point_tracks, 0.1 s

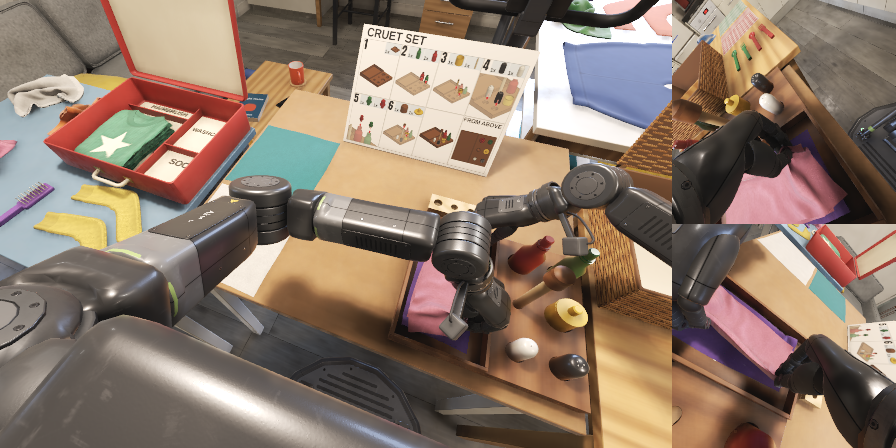R 312 40 624, 9 57 82, -93 -25 28, 0, tips 15 41 126, 20 53 126, 4 50 126, -13 47 122, -27 49 109. L 233 178 539, -13 50 85, -92 -38 8, 0, tips 16 -45 122, 21 -58 126, 4 -54 124, -13 -51 122, -28 -53 110. Base. Head 20 54. Camera 608, -2 -55 -84
0: (501.5, 207.3, 0.525)
1: (485.4, 242.9, 0.621)
2: (475.4, 240.4, 0.626)
3: (0.015, 0.041, 0.126)
4: (0.020, 0.053, 0.126)
5: (0.004, 0.050, 0.126)
6: (-0.013, 0.047, 0.122)
7: (-0.027, 0.049, 0.109)
10: (500.7, 301.5, 0.436)
11: (455.5, 316.9, 0.540)
12: (465.9, 321.4, 0.538)
13: (0.016, -0.045, 0.122)
14: (0.021, -0.058, 0.126)
15: (0.004, -0.054, 0.124)
16: (-0.013, -0.051, 0.122)
17: (-0.028, -0.053, 0.110)
base: (0.000, 0.000, 0.000)
head: (0.351, 0.948)

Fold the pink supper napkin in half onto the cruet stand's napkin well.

0: (503.3, 208.6, 0.527)
1: (487.1, 244.0, 0.622)
2: (477.1, 241.5, 0.627)
3: (0.018, 0.067, 0.116)
4: (0.019, 0.036, 0.120)
5: (0.005, 0.042, 0.122)
6: (-0.013, 0.048, 0.122)
10: (503.4, 303.5, 0.437)
11: (457.6, 318.0, 0.541)
12: (467.8, 322.4, 0.539)
13: (0.017, -0.056, 0.117)
14: (0.020, -0.046, 0.121)
15: (0.004, -0.052, 0.123)
head: (0.348, 0.948)
